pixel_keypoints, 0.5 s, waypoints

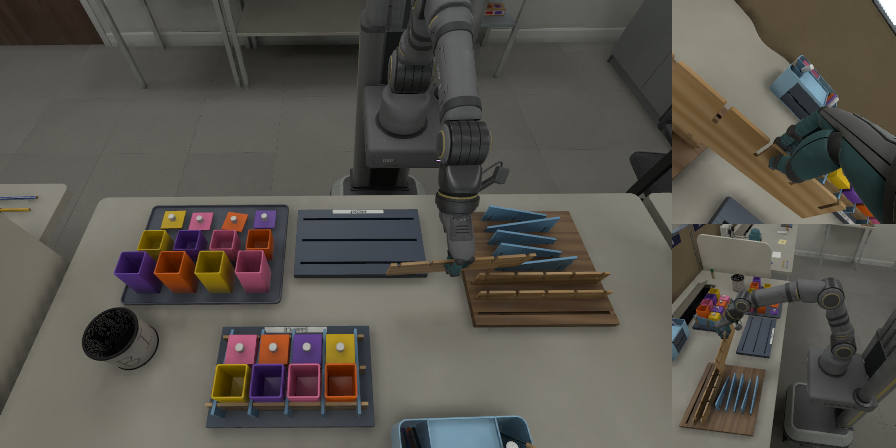R 206 68 624, 3 50 87, 1 87 -50, 0, tips 12 34 103, 21 44 106, 5 45 105. Base. Camera 694, -1 -55 -83

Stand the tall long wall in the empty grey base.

R521482562520517558521536556t507538472i492476486m498479485 B500500500
